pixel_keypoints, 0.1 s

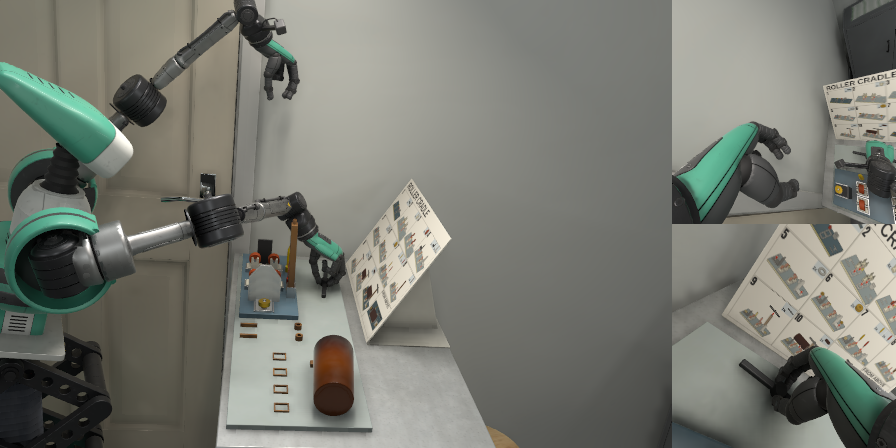R -28 141 1771, -10 93 35, 99 8 9, 14, tips 16 32 124, 24 62 125, 7 60 125, -10 40 60, -21 39 54. L -138 -317 1694, -10 93 35, -71 18 -68, 37, tips 15 -21 124, 24 -73 125, 6 -73 125, -10 -40 66, -22 -39 59. Base. Camera 1648, 10 -93 -35

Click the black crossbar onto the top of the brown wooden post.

R493514499484579500493580499t501516495i499492497m500492497r500501499l500501499 L446230500433306498452304501t501500500i500500500r500500500l500500500 B500500500
